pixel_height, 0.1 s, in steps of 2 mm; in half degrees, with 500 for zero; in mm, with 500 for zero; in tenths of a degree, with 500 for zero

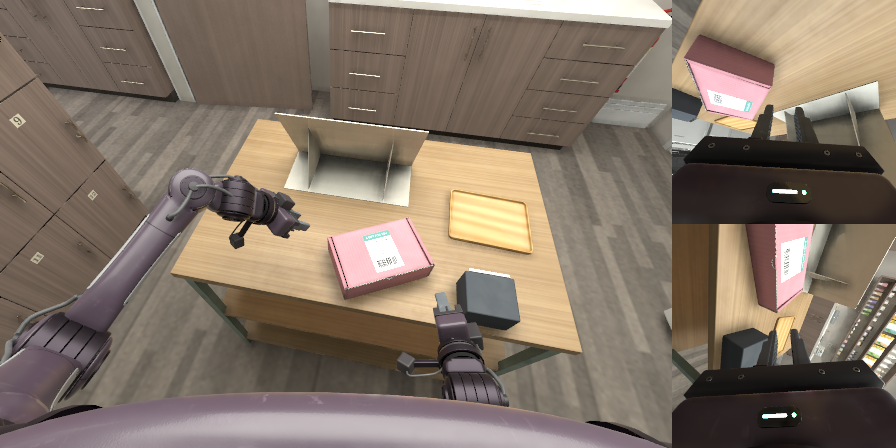R 216 592 220, 12 50 86, -27 -82 51, 18. L -89 597 432, 47 81 35, -60 0 80, 30. Base. Camera 1564, 0 82 58, 100 0 0

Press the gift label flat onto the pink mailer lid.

done
